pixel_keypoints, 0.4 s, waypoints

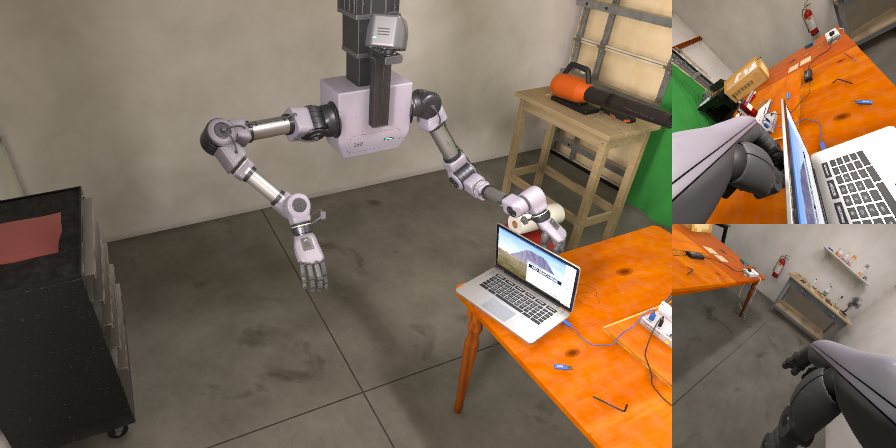R -63 159 1567, 1 83 56, 39 51 -76, 96, tips 15 -12 123, 26 105 124, 5 106 125, -16 106 122, -40 102 103. L 772 111 1848, 1 83 56, -80 -33 51, 0, tips 13 -44 124, 21 -51 125, 5 -52 125, -12 -43 56, -28 -40 51. Base. Camera 1354, -1 -83 -56

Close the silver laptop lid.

R478528499 L702530489693569490698572490t503490497i500506498m500504498r500501501l500500501 B500500500
